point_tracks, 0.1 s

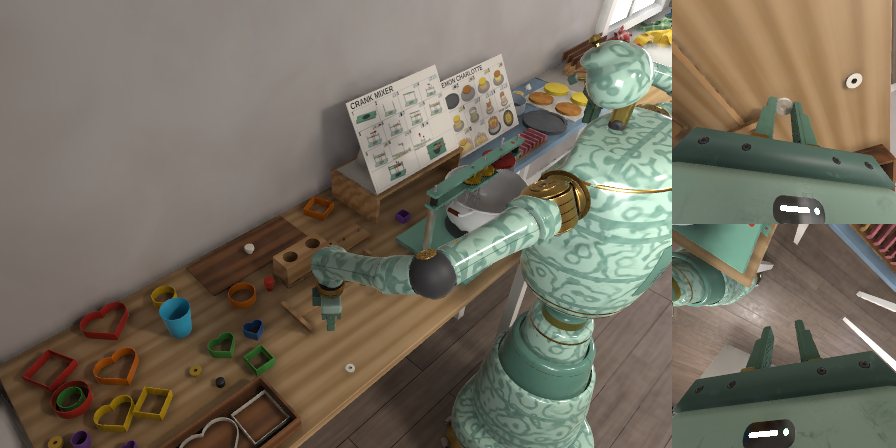R 794 -320 1651, -1 77 64, 4 -64 77, 31. L -14 250 1348, 0 77 64, 4 64 -77, 22. Base. Camera 1943, 0 -76 -65
0: (600.0, 85.4, 1.575)
1: (590.1, 125.2, 1.632)
2: (584.7, 117.4, 1.671)
10: (329.6, 288.4, 1.271)
11: (330.0, 326.9, 1.333)
12: (329.5, 314.2, 1.364)
base: (0.000, 0.000, 0.000)

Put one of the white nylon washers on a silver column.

0: (599.9, 85.4, 1.575)
1: (590.0, 125.2, 1.632)
2: (584.7, 117.3, 1.671)
10: (329.2, 283.0, 1.260)
11: (329.7, 318.8, 1.329)
12: (329.5, 312.7, 1.344)
